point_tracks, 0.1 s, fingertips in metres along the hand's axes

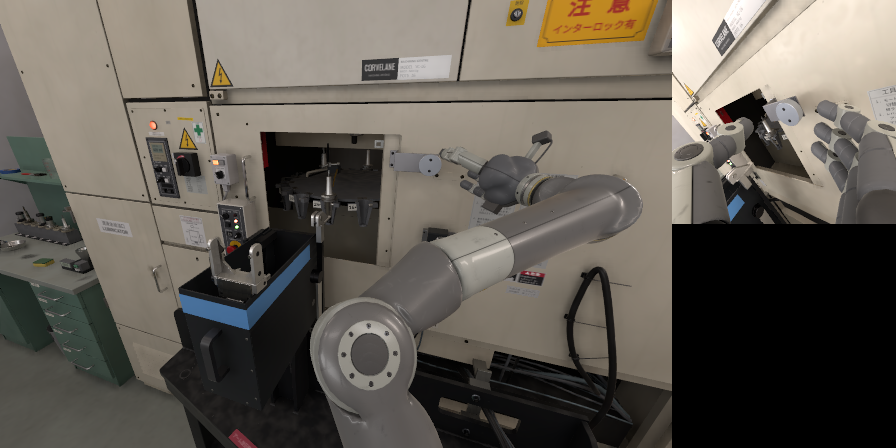R 298 -138 637, -27 -42 86, 82 36 44, 78, tips 0 -52 176, 30 49 178, 0 50 178, -30 50 178. Base. Head 8 22. Camera 1890, 0 -93 -37
0: (502.9, 178.9, 0.533)
1: (448.3, 154.6, 0.615)
2: (474.1, 173.6, 0.658)
3 thumb: (0.000, -0.052, 0.176)
4 index: (0.030, 0.049, 0.178)
5 middle: (0.000, 0.050, 0.178)
6 ring: (-0.030, 0.050, 0.178)
base: (0.000, 0.000, 0.000)
head: (0.141, 0.383)

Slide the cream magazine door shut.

0: (482.1, 171.9, 0.583)
1: (434.2, 149.9, 0.664)
2: (459.1, 167.8, 0.707)
5 middle: (0.000, 0.049, 0.178)
